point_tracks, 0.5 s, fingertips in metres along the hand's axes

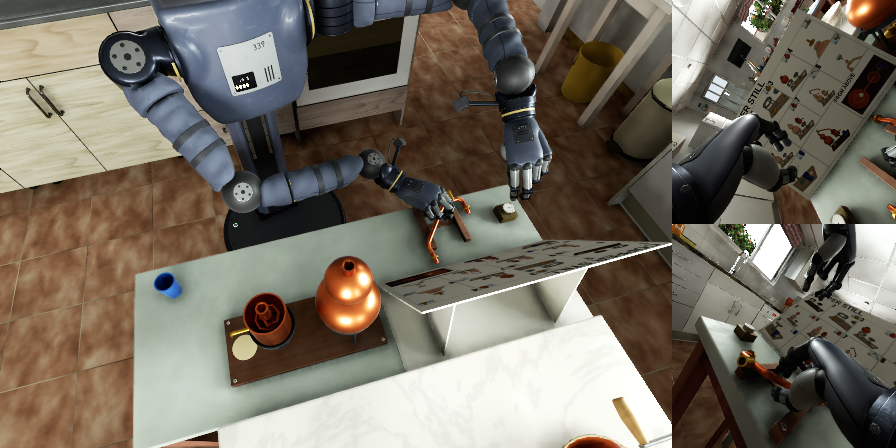R 266 -26 946, 54 63 56, 67 9 -74, 20, tips 15 29 125, 24 64 125, 7 64 125, -10 40 66, -21 39 60. L 373 -76 775, 28 71 65, 8 -69 72, 30, tips 14 -24 124, 24 -69 125, 6 -69 125, -10 -40 66, -22 -39 60. Camera 834, -2 -51 -86
0: (420.5, 179.9, 0.879)
1: (433.0, 212.2, 0.961)
2: (446.7, 213.2, 0.932)
3 thumb: (0.015, 0.029, 0.125)
4 index: (0.024, 0.064, 0.125)
5 middle: (0.007, 0.064, 0.125)
6 ring: (-0.010, 0.040, 0.066)
7 little: (-0.021, 0.039, 0.060)
10: (516.7, 137.1, 0.697)
11: (511.2, 179.2, 0.793)
12: (517.5, 194.2, 0.757)
13 thumb: (0.014, -0.024, 0.124)
14 index: (0.024, -0.069, 0.125)
15 middle: (0.006, -0.069, 0.125)
16 ring: (-0.010, -0.040, 0.066)
17 little: (-0.022, -0.039, 0.060)

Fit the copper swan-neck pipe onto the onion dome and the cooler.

0: (419.5, 180.9, 0.872)
1: (431.3, 211.8, 0.958)
2: (445.6, 212.1, 0.931)
10: (516.7, 137.2, 0.696)
11: (511.2, 179.3, 0.793)
12: (517.5, 194.3, 0.757)
13 thumb: (0.015, -0.025, 0.124)
14 index: (0.024, -0.069, 0.126)
17 little: (-0.021, -0.039, 0.060)
